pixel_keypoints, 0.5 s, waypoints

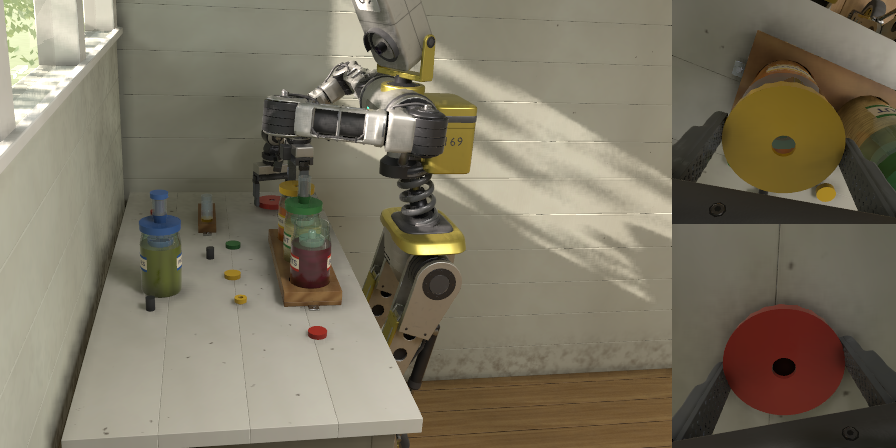R -198 -73 2274, -5 94 34, -89 12 -44, 90. L -101 -96 1908, -5 94 35, 33 34 -88, 93. Base. Camera 750, 5 -94 -34

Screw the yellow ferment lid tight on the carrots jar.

R428385463441439469415447460 L462370497468448493454427501 B500500500
